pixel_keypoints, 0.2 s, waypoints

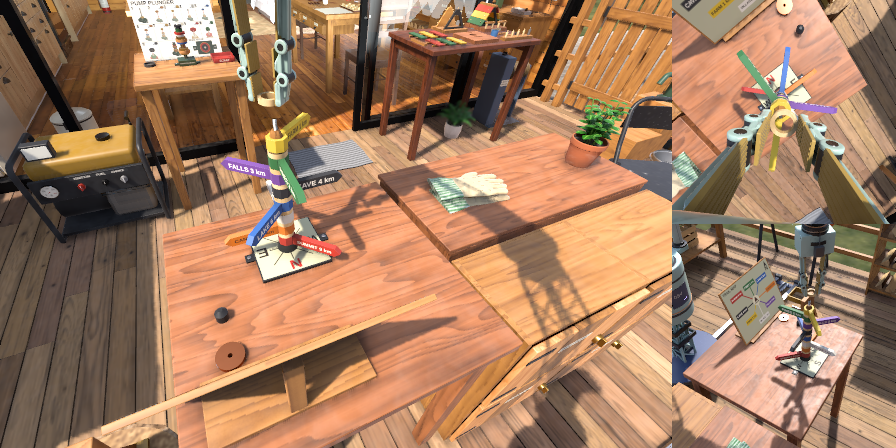R -119 -239 563, -4 73 68, -94 -27 23, 39. Base. Camera 617, 3 -74 -68

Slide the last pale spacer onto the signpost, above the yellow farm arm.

R426180508440301514430299499 B500500500
